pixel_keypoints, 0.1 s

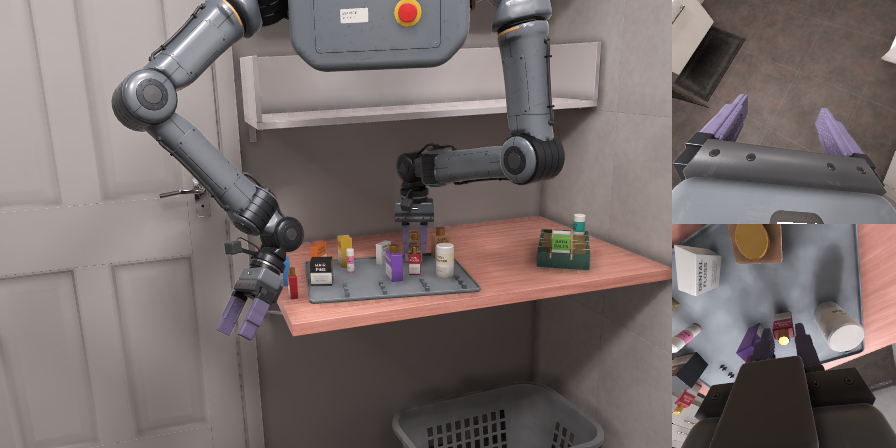R 199 60 1554, 4 97 25, 99 0 -15, 31. L -190 201 1170, -39 86 -32, -54 7 84, 94. Base. Camera 536, -4 -97 -25

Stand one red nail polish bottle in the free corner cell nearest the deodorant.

R577465500571534499583534501 L427572500
